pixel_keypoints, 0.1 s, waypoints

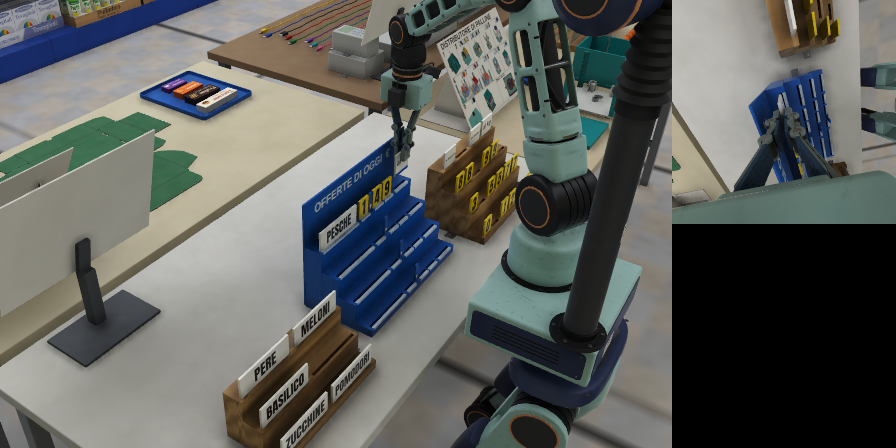R 148 -163 1637, -1 82 58, 82 33 -46, 4. Base. Camera 1049, 1 -82 -57

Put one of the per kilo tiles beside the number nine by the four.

R566334509559404507566408509 B500500500
